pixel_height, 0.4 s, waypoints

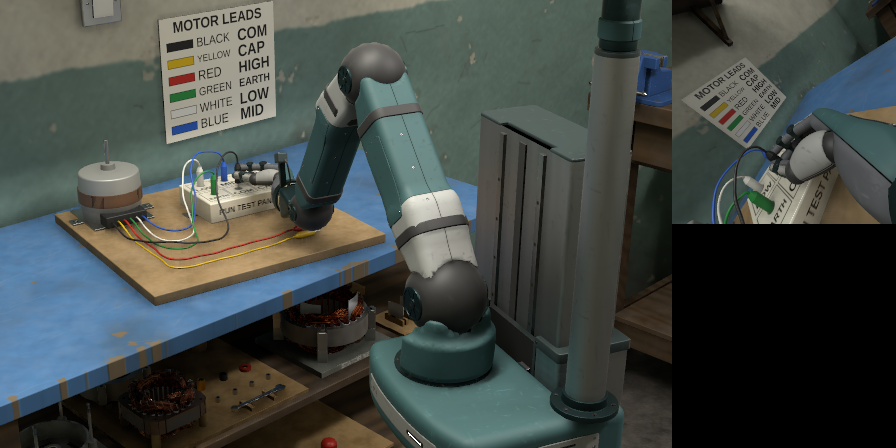R -181 671 1925, -90 4 44, 44 8 89, 6, tips 15 36 124, 25 56 125, 5 58 125. Base. Camera 760, 0 37 93, 100 0 0

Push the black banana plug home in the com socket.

R241177081500500500494t504524490i497487495m500489495 B500500500
